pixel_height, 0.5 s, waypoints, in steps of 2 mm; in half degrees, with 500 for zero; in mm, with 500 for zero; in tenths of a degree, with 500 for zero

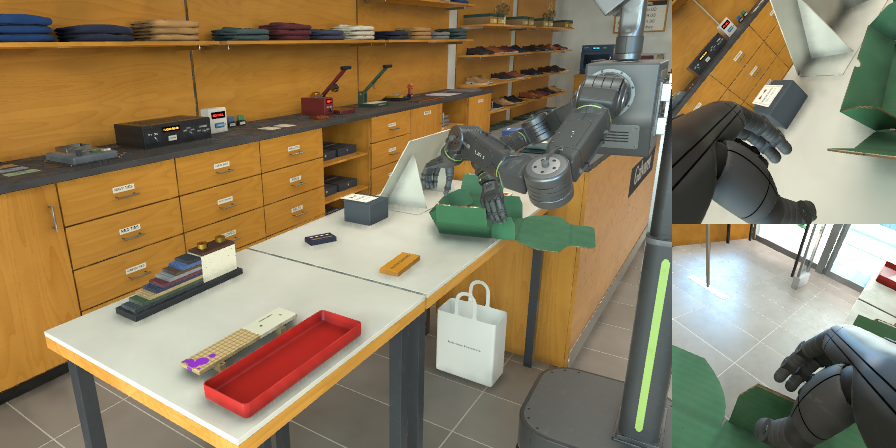R 498 498 1574, 36 91 -19, -42 -2 -91, 34, tips 12 16 104, 18 62 105, 3 63 105, -10 63 102, -23 64 92. L 287 384 1507, -6 99 13, 43 14 -89, 44, tips 13 -11 104, 17 -67 105, 3 -68 105, -10 -68 102, -23 -70 92. Base. Camera 1372, -1 31 95, 100 3 0

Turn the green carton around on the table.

R503220430500500500484t500507500i500490500m500490500r500490500l500490500 L439187494500500500499t500500500i500499500m500500500r500500500 B500500500
